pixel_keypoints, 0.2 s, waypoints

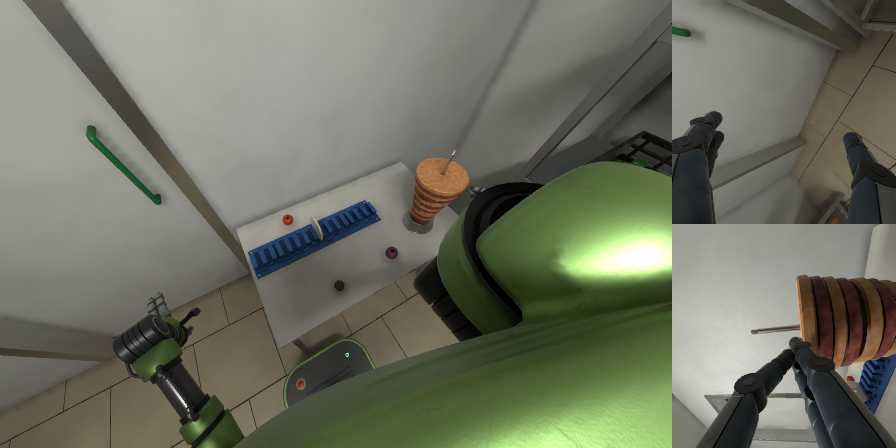R 495 -119 783, -62 -70 36, -9 52 85, 0, tips 0 6 148, 12 14 157, -12 14 157. L -508 285 701, -54 -9 83, 45 81 38, 126, tips 0 75 145, 12 -74 147, -12 -74 147. Base. Head -29 56. Camera 922, 0 -56 -83

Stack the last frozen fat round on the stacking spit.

Rt500491500i500499500m500499500 L335663500 B500500500
